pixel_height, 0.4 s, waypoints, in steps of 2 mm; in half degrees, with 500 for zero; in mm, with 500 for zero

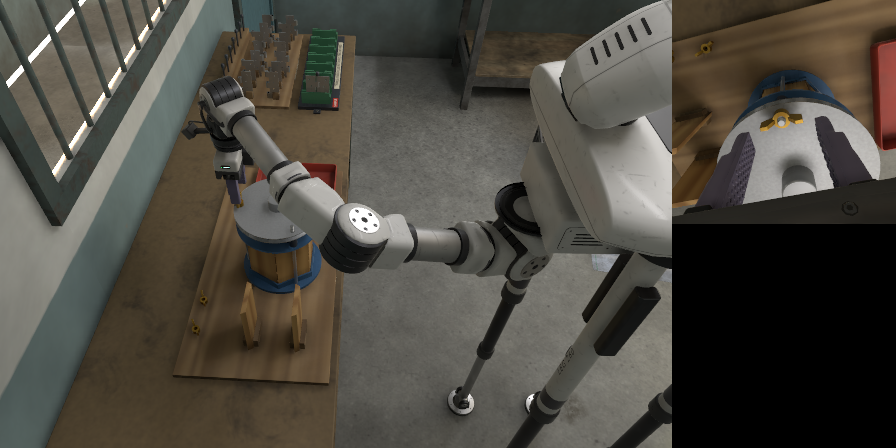R -201 755 809, 0 100 0, 5 0 100, 53. Camera 1829, 1 73 68, 100 -1 0

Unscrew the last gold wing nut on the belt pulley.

R238198522500500500500
